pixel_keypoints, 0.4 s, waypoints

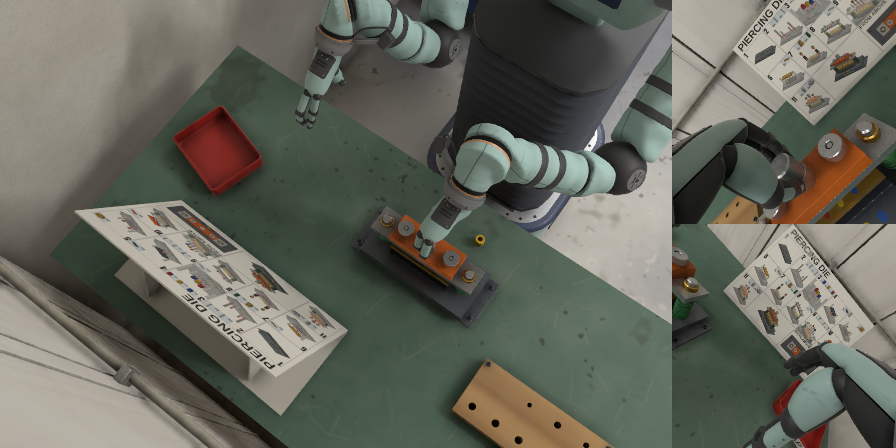R -20 -214 1260, 6 33 94, -60 76 -23, 81, tips 13 -10 103, 18 89 104, 3 90 105. L 158 28 1201, 2 38 92, 61 -74 30, 15, tips 13 -25 104, 17 -55 105, 3 -51 105. Base. Camera 1303, -6 -33 -94

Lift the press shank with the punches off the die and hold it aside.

R482262500 L602477491596514490589527493t503475490i500517494m501507497
